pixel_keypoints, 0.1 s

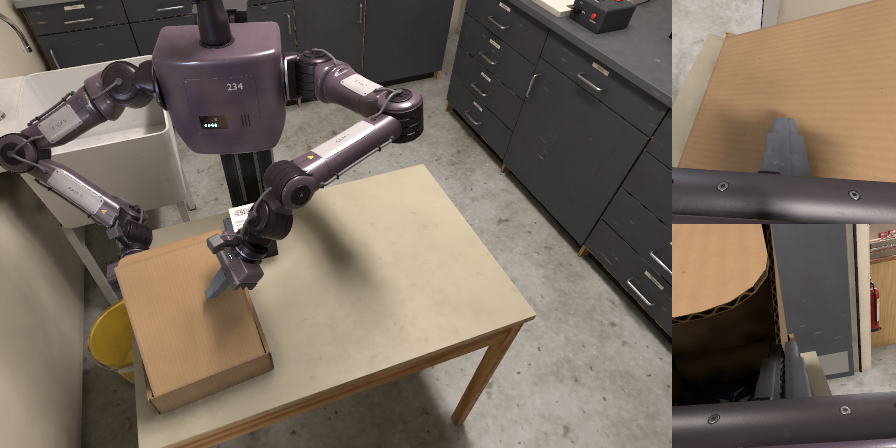R -422 172 960, 33 68 -65, -94 31 -15, 2. L -249 136 909, -61 69 38, -51 -72 48, 0. Base. Camera 1759, 0 -67 -74

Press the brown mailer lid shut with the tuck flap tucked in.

R300557501308618504300622505 L408540500 B500500500
